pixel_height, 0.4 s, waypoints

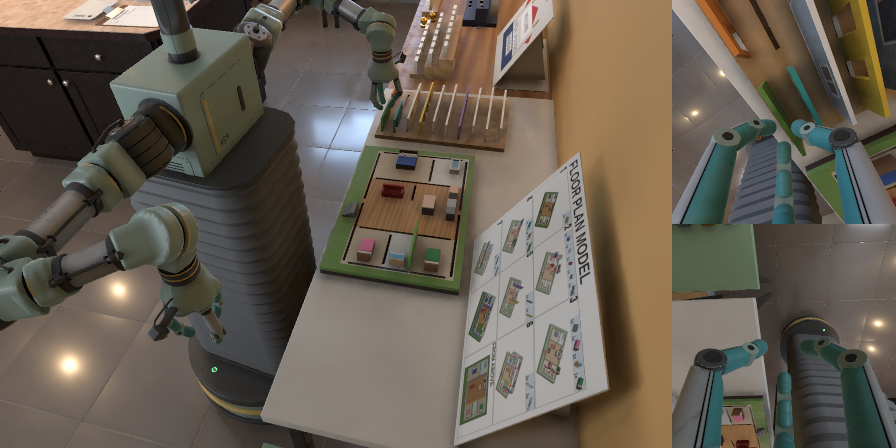R -282 717 487, 0 100 0, -68 0 73, 44, tips 0 -30 147, 26 15 147, -26 15 147. L 93 841 1387, 4 100 -1, 95 -4 -29, 22, tips 0 19 147, 16 -9 147, -16 -9 146. Base. Camera 928, -5 70 71, 100 8 0

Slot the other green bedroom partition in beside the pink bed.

R206325210500500500501t500500500i500500500m500500500 L384109063500500500488t500494500i496502500m504502500 B500500500
